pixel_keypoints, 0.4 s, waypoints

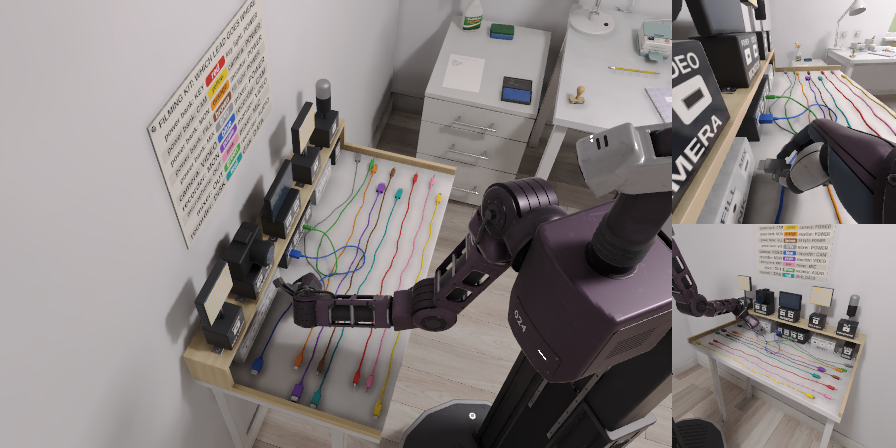R -105 156 1432, -56 23 80, 60 -56 58, 2, tips 10 32 104, 14 55 107, 5 37 57, -8 33 52, -17 32 48. Base. Camera 2048, 0 -62 -78

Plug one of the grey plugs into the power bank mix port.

R482583500454597501458591498t501507498i500488497m500500500r500500499l500501499 B500500500
